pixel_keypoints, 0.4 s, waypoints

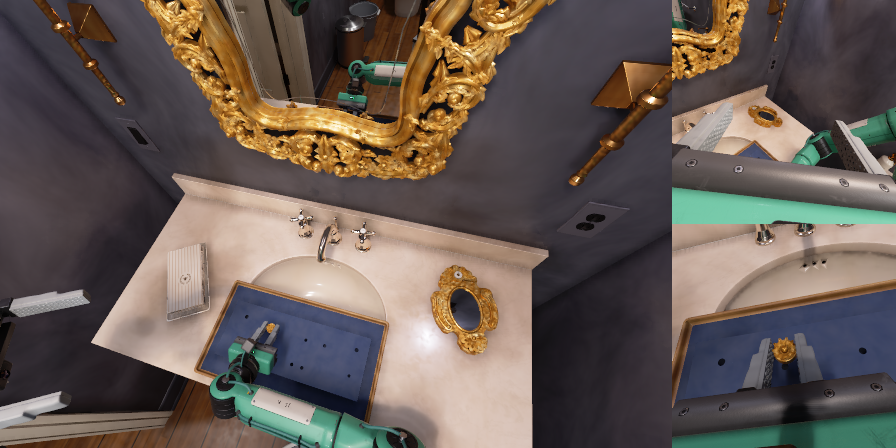R -181 288 864, 26 -40 88, 96 21 -19, 24. L -309 138 357, 95 -17 26, 30 73 -61, 110. Camera 947, -8 -50 -86

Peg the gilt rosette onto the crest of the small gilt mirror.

R476675487484624487491626494 L118725499218770500243604500
